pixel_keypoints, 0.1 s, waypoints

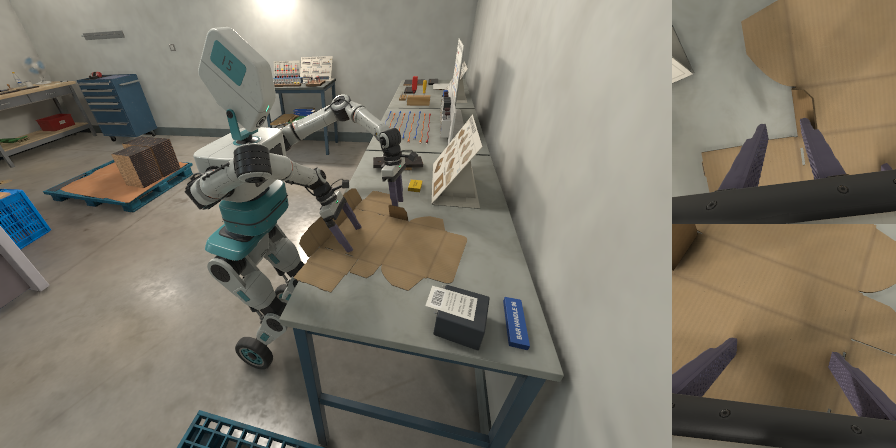R 63 47 1128, 52 77 37, -28 56 -78, 128. L 246 -87 1222, 20 85 49, -49 52 -70, 45. Base. Camera 699, -6 -82 -57

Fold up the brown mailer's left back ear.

R499486507520508508510543509 L557435487554484487561470494 B500500500
